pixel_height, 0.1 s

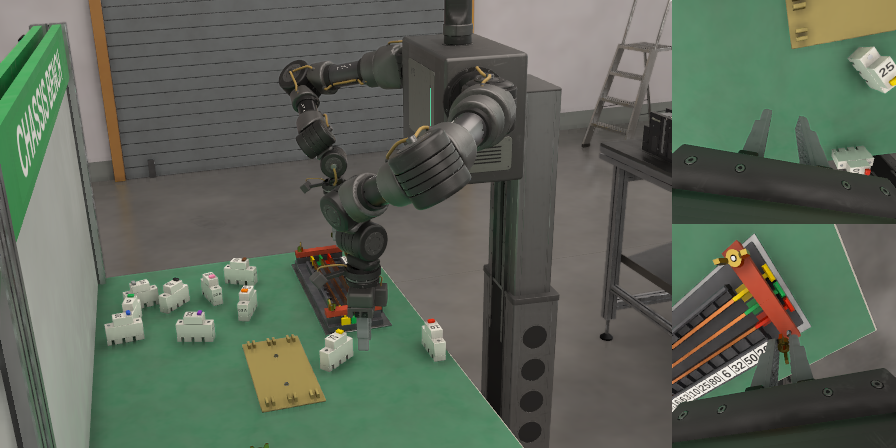R -31 806 2047, 0 100 0, 12 0 99, 14. L 24 753 1361, 0 100 0, 14 0 99, 31. Base. Camera 895, -1 35 94, 100 4 0

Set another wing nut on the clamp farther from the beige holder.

R336234085500500500492 L364338142
